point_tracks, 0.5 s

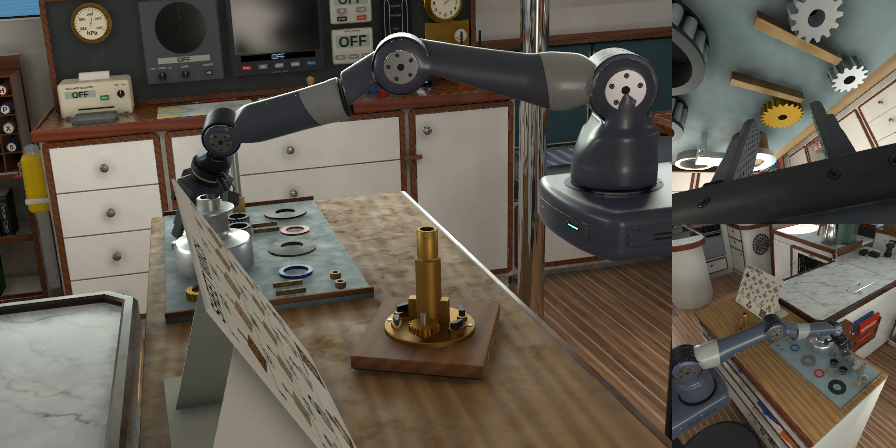R -283 6 1623, -36 76 54, -56 28 -78, 51. Base. Camera 1368, -6 -95 -30
0: (205.6, 176.8, 1.558)
1: (200.6, 220.8, 1.650)
2: (175.0, 231.4, 1.595)
base: (0.000, 0.000, 0.000)

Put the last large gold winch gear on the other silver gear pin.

0: (206.1, 178.5, 1.560)
1: (199.7, 223.2, 1.649)
2: (176.6, 232.5, 1.599)
